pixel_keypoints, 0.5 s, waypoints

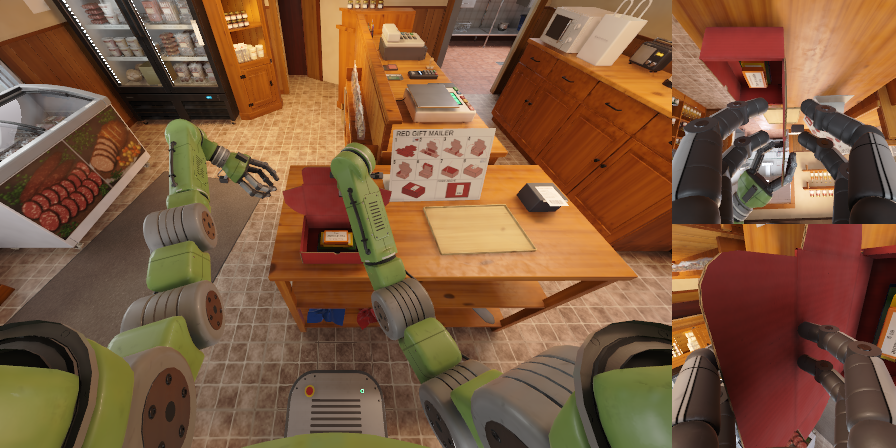R 36 -142 728, 0 -7 100, 0 100 7, 26, tips 18 -21 147, 18 21 146, -18 21 146, -18 -21 146. L -214 -126 737, 72 41 56, 0 -81 59, 30, tips 18 23 147, 18 -23 147, -18 -23 147, -18 23 147. Base. Head 0 52. Camera 1600, 0 -62 -79

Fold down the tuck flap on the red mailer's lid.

R512446498510428485510445496t500500499i500500500m500500500r500500500 L399411502436435498433448505t500500500i500499500m500500500r500501500 B500500500
